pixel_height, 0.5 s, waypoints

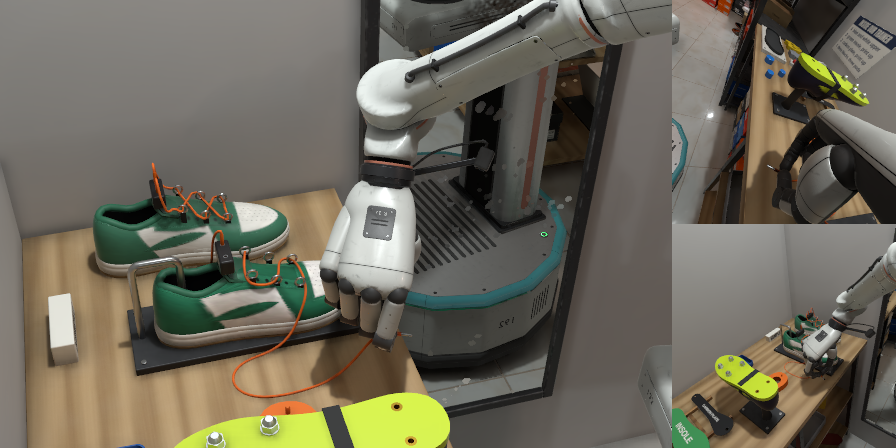R 60 862 863, -2 100 0, -21 -1 -98, 0, tips 24 58 155, 26 76 156, 9 62 90, -14 59 80, -31 59 73. Base. Camera 918, 0 62 78, 100 0 0

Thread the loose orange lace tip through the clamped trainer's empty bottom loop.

R386281098493540506500t503518490i504482489m500501499r500502499l501500500 B500500500
